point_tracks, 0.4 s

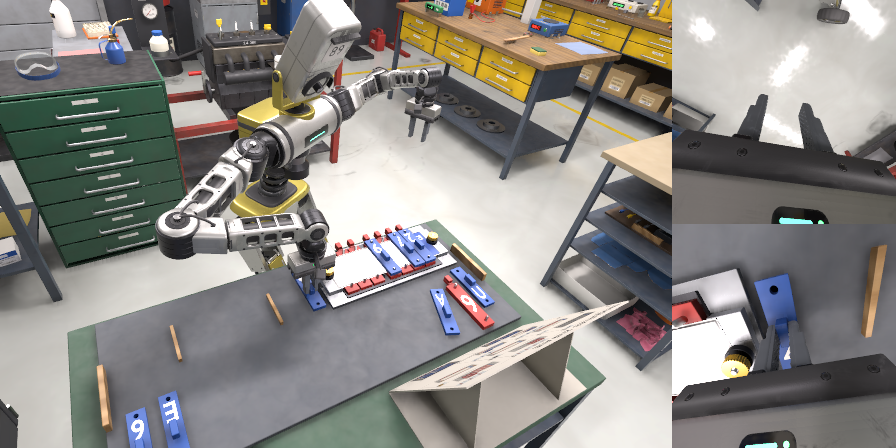R -67 164 1089, -7 77 63, -88 25 -40, 13. L 289 -313 1482, -7 77 63, -79 -43 44, 40. Base. Camera 860, 7 -77 -63
0: (311.1, 252.5, 1.013)
1: (315.2, 284.0, 1.096)
2: (303.6, 288.0, 1.082)
10: (423.2, 102.5, 1.407)
11: (408.9, 131.9, 1.496)
12: (423.7, 137.7, 1.469)
base: (0.000, 0.000, 0.000)

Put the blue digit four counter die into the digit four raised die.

0: (322.9, 225.3, 0.975)
1: (323.9, 260.8, 1.055)
2: (316.8, 263.1, 1.047)
